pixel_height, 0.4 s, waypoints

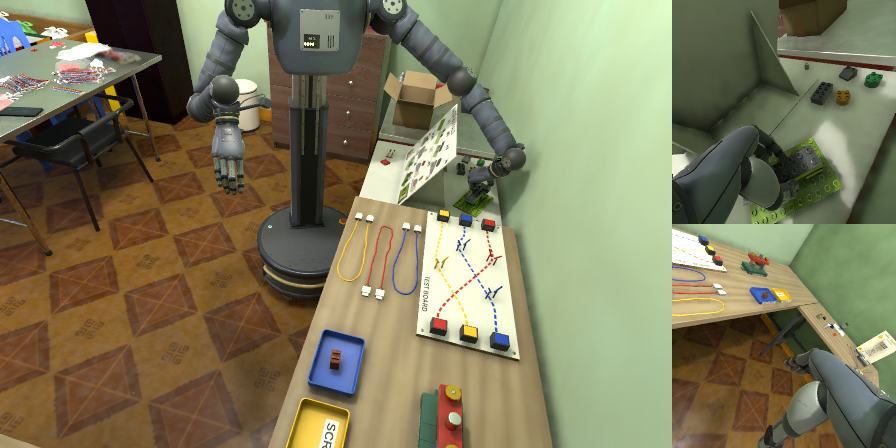R -225 584 822, 0 100 0, 18 0 -98, 96, tips 15 -12 123, 21 106 124, 4 106 125, -13 107 122, -28 104 102. L 595 792 1112, 26 96 9, 74 -13 -66, 16, tips 16 -25 124, 15 -68 125, 7 -45 64, -10 -42 57, -21 -41 52. Base. Camera 845, 4 67 74, 100 -7 0

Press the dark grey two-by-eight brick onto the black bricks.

R238176261 L478190048500501501485t500494499i500506498m500500500r500500500l500500500 B500500500
